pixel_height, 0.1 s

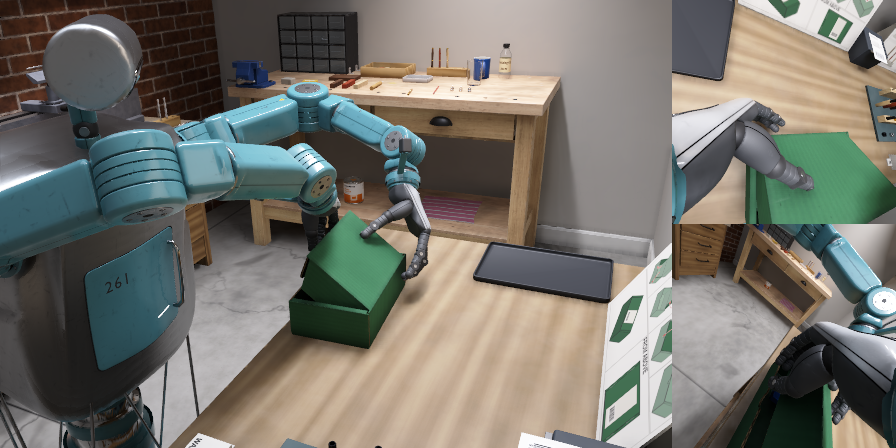R -48 466 972, -7 99 12, 33 -9 94, 21, tips 15 29 124, 21 64 125, 5 65 126. L 74 474 953, -62 43 -65, -71 -65 25, 89, tips 17 4 125, 21 -100 125, 4 -99 126. Base. Camera 563, -2 40 92, 100 4 0

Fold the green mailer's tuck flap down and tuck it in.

R323245097491501491501t500501500i500501500m499500500 L385253086500501499503t492502499i500500500m500499500 B500500500
